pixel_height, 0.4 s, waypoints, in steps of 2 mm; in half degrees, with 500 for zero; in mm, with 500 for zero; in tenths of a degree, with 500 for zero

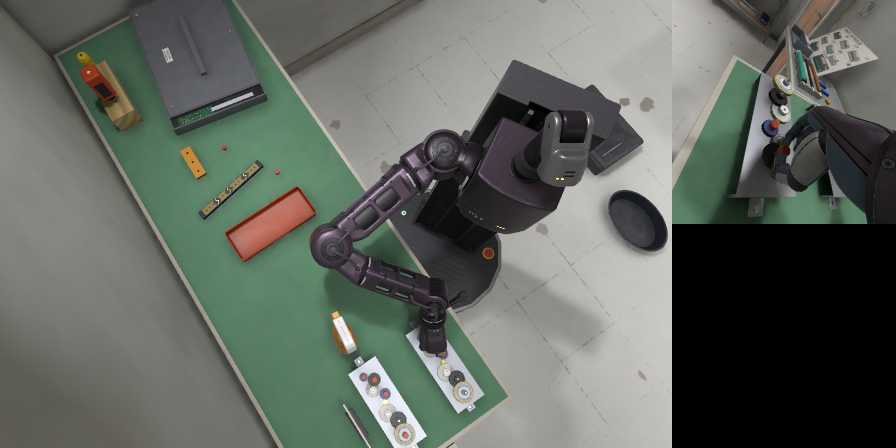R 243 1319 34, 0 100 0, 15 0 -99, 3, tips 15 27 90, 15 49 91, 6 37 57, -8 35 51, -18 34 46. Base. Camera 2234, 0 97 25, 100 0 0

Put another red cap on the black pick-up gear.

R431339452500500500497t500502499i500497498m500500500r500500499l501500500 B500500500
